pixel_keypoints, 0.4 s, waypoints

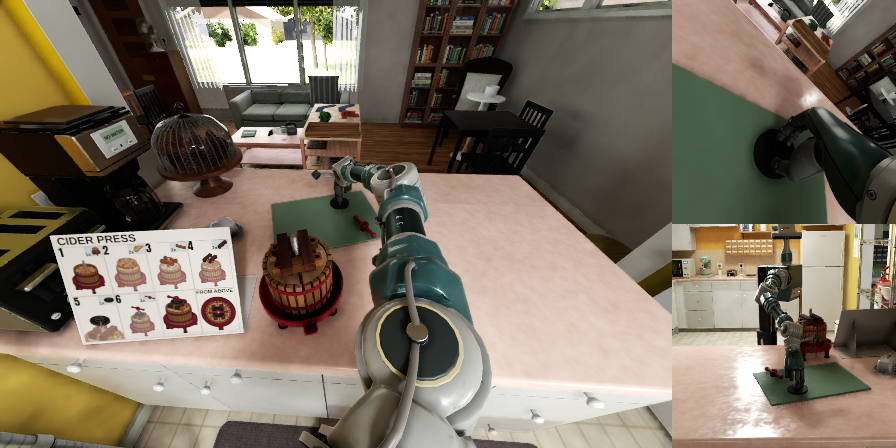R 14 -106 961, 1 75 66, -5 -66 75, 25, tips 15 27 124, 24 66 125, 6 68 125, -10 41 59, -21 40 53. Base. Head -61 41. Camera 594, 0 -75 -67

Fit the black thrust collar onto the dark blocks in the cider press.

R502410468503453476502447465t503524492i498488497m500488495r499502497l500502498 B500500500
